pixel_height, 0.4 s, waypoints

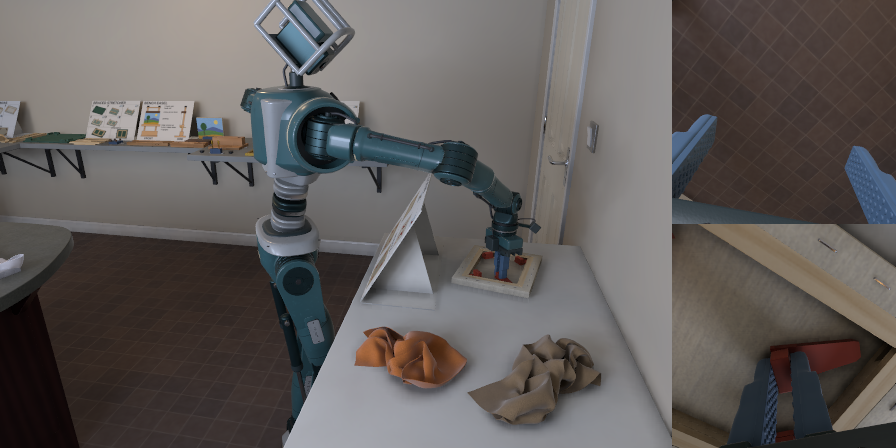R 445 631 1255, 0 100 0, 28 -1 -96, 12. L -146 537 2104, -1 100 0, -26 0 97, 94. Base. Camera 649, -1 35 94, 100 3 0

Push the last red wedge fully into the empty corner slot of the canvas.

R500271020500500500499 L306170112 B500500500
